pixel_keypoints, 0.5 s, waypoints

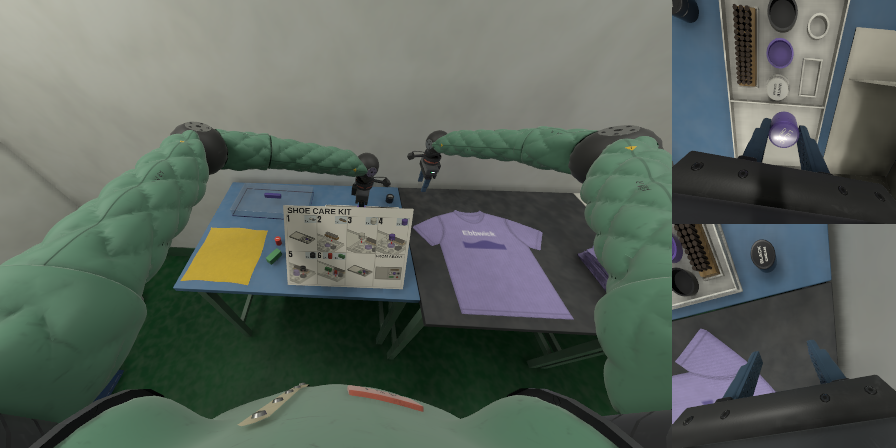R 399 -184 1038, 0 66 75, 5 -75 66, 63. L 107 -65 940, 0 67 75, -20 73 -65, 36. Base. Head 0 48. Camera 772, 0 -66 -75

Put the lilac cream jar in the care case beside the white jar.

R593406500586448500583431500 L549454546545490547544480538 B500500500 E500500
